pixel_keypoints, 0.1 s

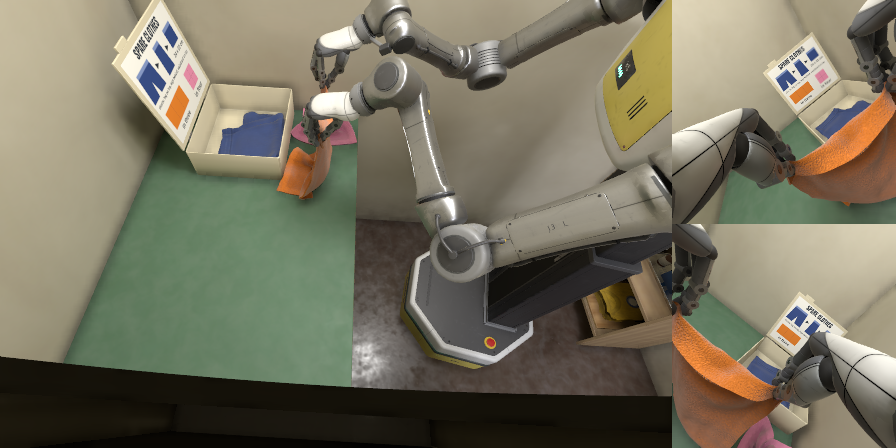R -31 -382 880, -25 49 84, -97 -9 -23, 0, tips 17 42 135, 26 56 136, 6 55 136, -11 52 131. L -40 -212 781, -25 45 86, 95 27 13, 0, tips 17 -41 134, 25 -56 136, 8 -56 136, -11 -51 132. Base. Camera 1654, 3 -50 -87

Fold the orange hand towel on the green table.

R497202461488273465480269464t505537482i495479491m500488493r500500500 L491288456483354463472349460t504466484i496519491m498511495r500499500 B500500500
